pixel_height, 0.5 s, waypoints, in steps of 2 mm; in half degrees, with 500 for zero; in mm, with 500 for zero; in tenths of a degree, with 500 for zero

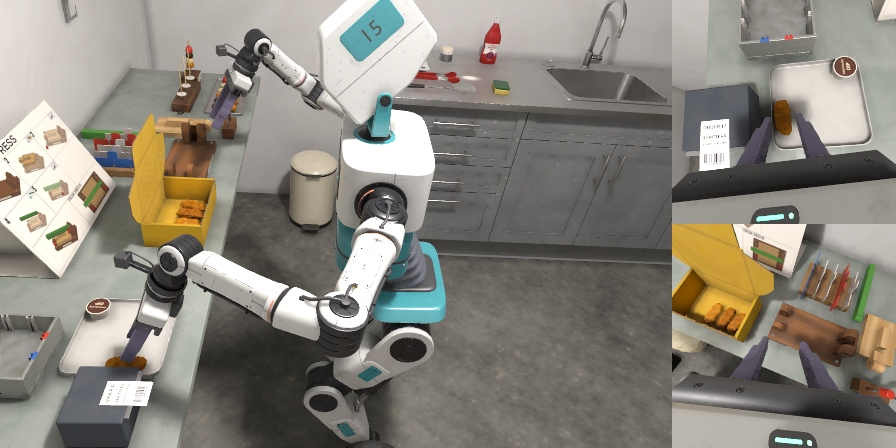R -304 700 1449, -48 87 -15, -29 0 96, 57. L -337 834 699, -45 89 -4, -9 0 100, 44. Base. Camera 1750, 5 59 81, 100 -8 0

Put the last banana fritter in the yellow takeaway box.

R214119525 L125355441500500500500 B500500500
